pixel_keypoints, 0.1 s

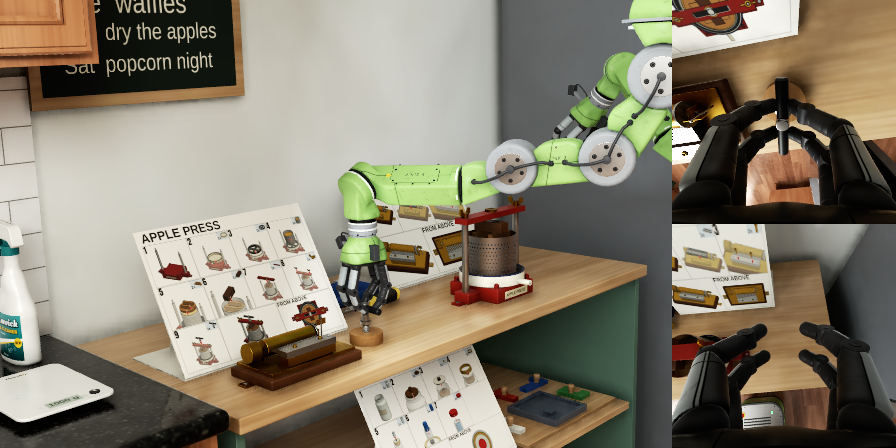R 590 -199 2315, -38 68 63, 77 -15 62, 35, tips 18 -26 146, 18 25 147, -18 26 147, -18 -25 147. L 60 169 1862, 4 98 19, 84 -13 52, 7, tips 19 9 146, 18 -14 146, -18 -12 146, -18 11 145. Base. Camera 592, -4 -98 -19

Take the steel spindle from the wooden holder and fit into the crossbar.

R753331500719385499734382501t500500500i500500500m500500500r500500500 L526521498531604497524607499t500468478i500545467m500545465r500457467 B500500500
